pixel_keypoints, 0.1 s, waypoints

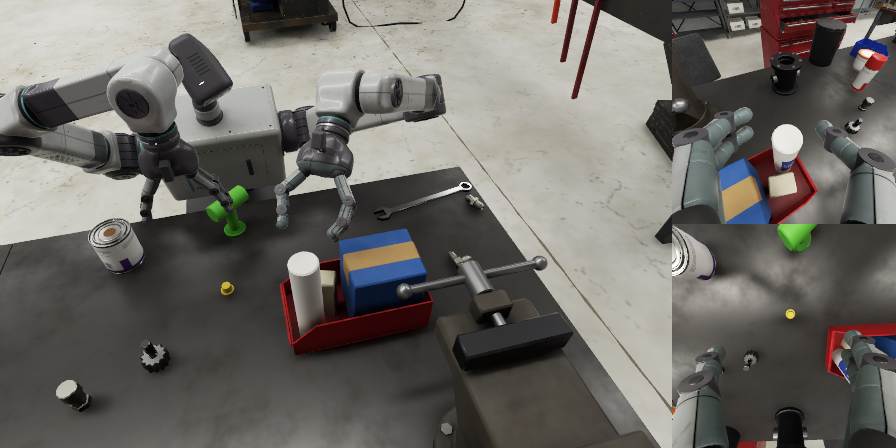R -275 -28 780, 3 70 71, 97 -18 13, 126, tips 0 -75 146, 12 74 147, -12 74 147. L -43 2 670, -23 95 -19, -96 -19 23, 69, tips 0 44 145, 12 -42 146, -12 -43 147. Camera 1674, -3 -70 -71

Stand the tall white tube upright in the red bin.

R332398500312487500392466500 L494377491449474492505490490i500500500m500500500
